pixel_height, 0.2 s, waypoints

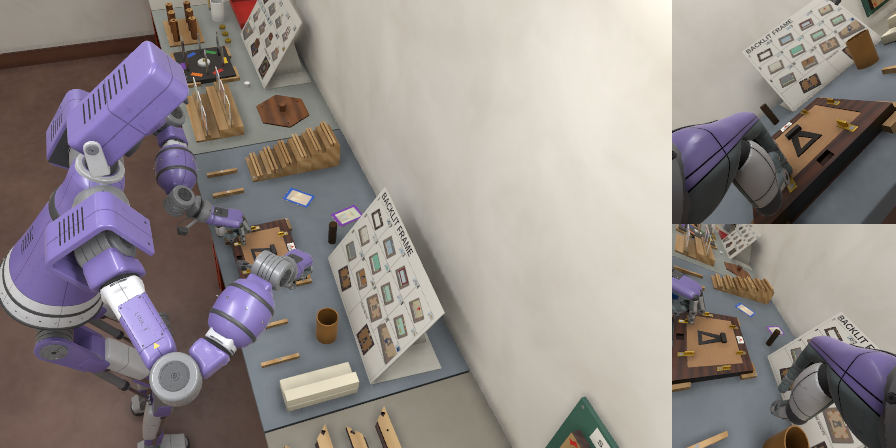R -50 1205 923, 4 100 8, 45 -9 89, 5, tips 15 32 125, 16 61 125, 6 43 74, -10 40 66. L -217 1352 1175, 31 95 2, -95 31 -6, 0, tips 21 -44 80, 17 -51 125, 6 -43 75, -10 -40 66. Base. Camera 1388, 3 73 68, 100 -4 0

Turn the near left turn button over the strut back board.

R293279183500500500499t500500499i500500500m500500500r500500500 L241239036500500500500t500500500i498494502m500500500r500500500 B500500500
